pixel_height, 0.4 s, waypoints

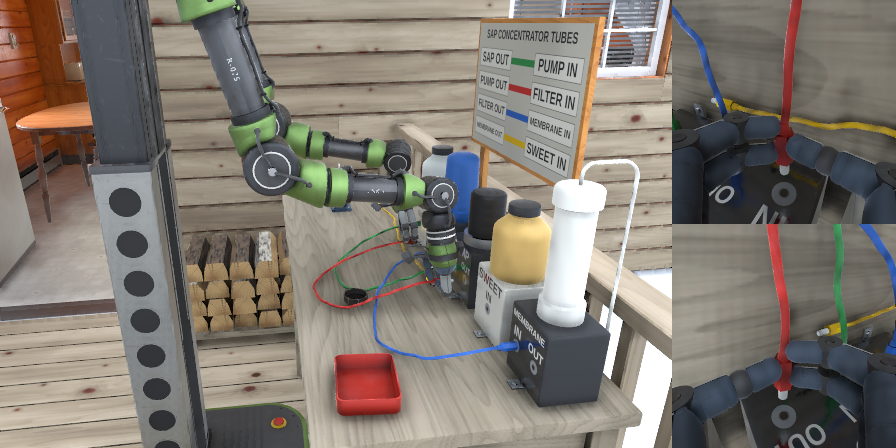R 220 562 1065, 4 87 48, -20 -47 86, 3, tips 0 -10 127, 12 10 131, -12 10 132. L 189 563 1295, 16 88 -45, -3 46 89, 4, tips 0 10 126, 12 -11 131, -12 -11 131. Base. Camera 621, -1 36 93, 100 2 0

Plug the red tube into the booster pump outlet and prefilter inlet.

R435282057499501500497t500520485i500483488m500479485 L409243058500500500496t500480484i500520486m500521485 B500500500
